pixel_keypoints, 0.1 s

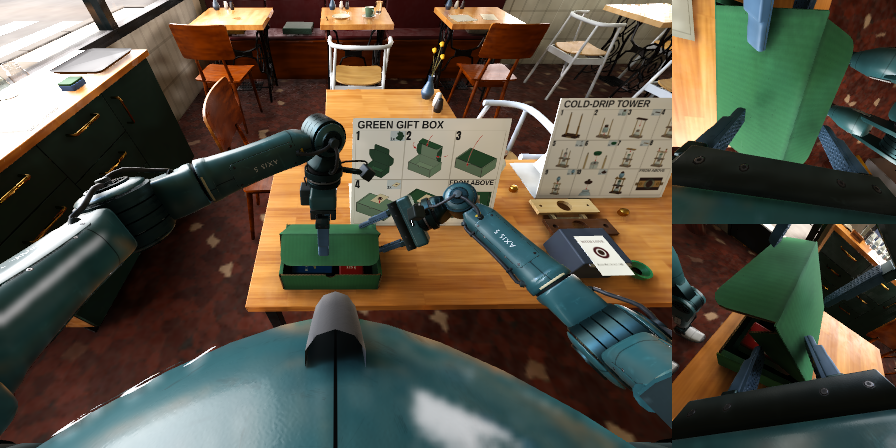R 81 32 619, -82 37 44, -41 -91 1, 56. L -25 17 568, -1 80 60, 0 61 -80, 103. Base. Head 0 50. Camera 617, 0 -64 -77

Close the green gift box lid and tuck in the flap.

R582490500541545500525493500 L487453518488552526489495518 B500500500
